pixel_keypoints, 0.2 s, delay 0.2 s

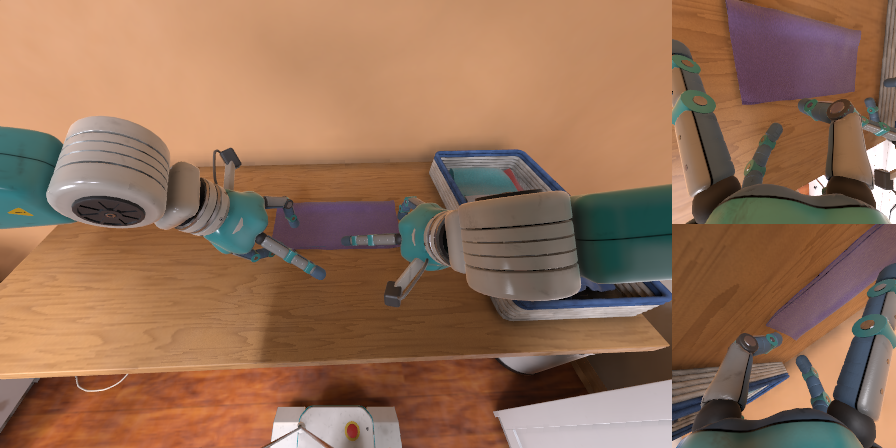R 112 18 392, -9 2 100, -9 -100 1, 28, tips 0 -12 123, 98 0 106, 0 30 123, -98 0 106. L -85 23 379, 44 30 85, 55 -83 1, 28, tips 0 29 123, 98 0 107, 0 -12 123, -99 0 106. Base. Head 0 48. Camera 355, 0 -67 -74

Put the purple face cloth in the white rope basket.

R619470375577517407568470418t500500500i502500498m500500500r500500500 L339436353430480398409526378t500500500i500500500m500500500r500500500 B500500500 E500500
